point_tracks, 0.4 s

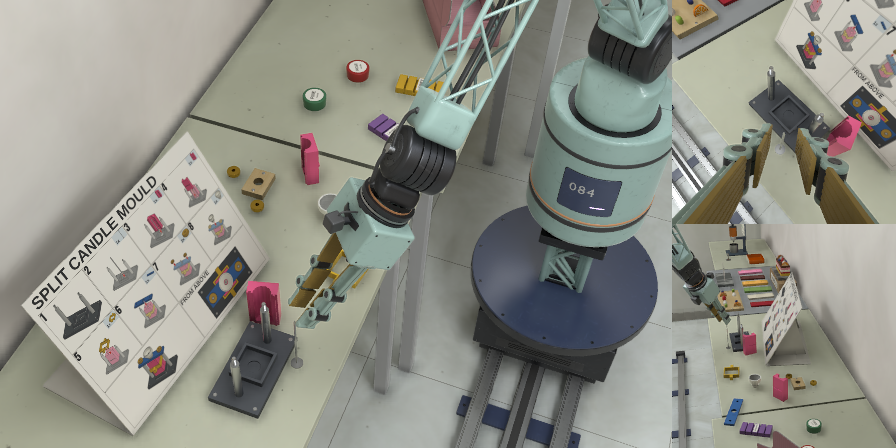R -48 137 1534, -50 68 54, -31 -72 62, 34. Base. Camera 1419, 0 -65 -76
0: (342.2, 257.7, 1.470)
1: (310.6, 318.0, 1.517)
2: (301.3, 292.9, 1.551)
base: (0.000, 0.000, 0.000)

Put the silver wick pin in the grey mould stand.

0: (334.6, 276.4, 1.501)
1: (303.6, 335.0, 1.548)
2: (294.3, 310.0, 1.582)
